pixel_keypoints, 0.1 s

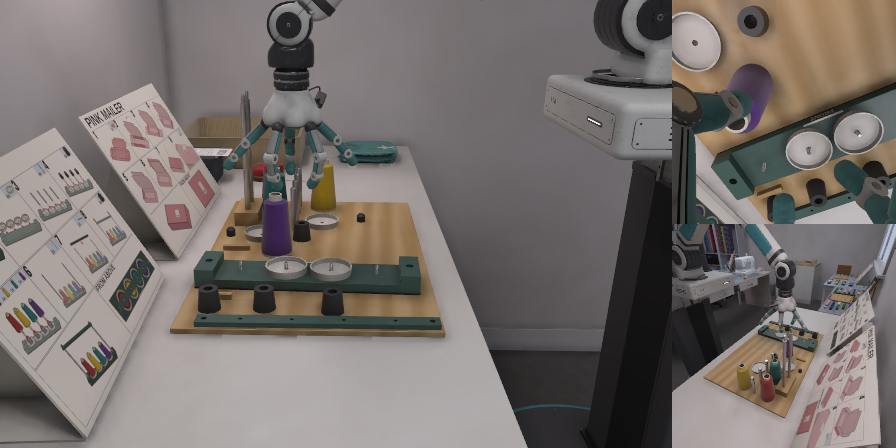R -75 -86 1097, -1 94 34, 15 34 -93, 80, tips 0 -48 147, 111 -36 130, 28 39 147, -28 39 146, -111 -36 131. Base. Camera 471, 1 -94 -35

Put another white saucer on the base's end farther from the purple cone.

R441294525448385526437405523t500500500i501499499m500500500r500500500l498499499 B500500500
